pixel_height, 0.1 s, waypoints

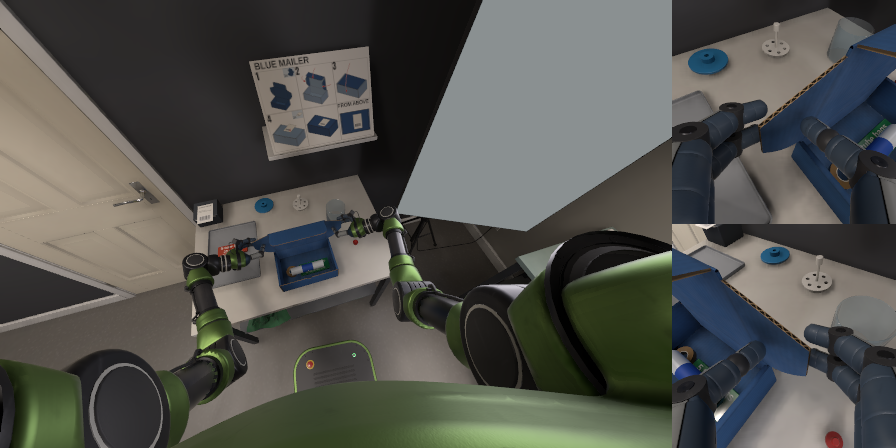R 7 819 526, -71 53 47, 55 0 83, 32, tips 0 -24 145, 12 25 146, -12 25 146. L -322 819 427, 34 53 78, 92 0 -40, 29, tips 0 23 146, 12 -22 147, -12 -24 146. Base. Camera 1013, 0 84 54, 100 0 0

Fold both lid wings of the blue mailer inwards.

R336224193500499500490t500505500i500495500m500496500 L257244194499499500487t500492500i500508500m500505500 B500500501
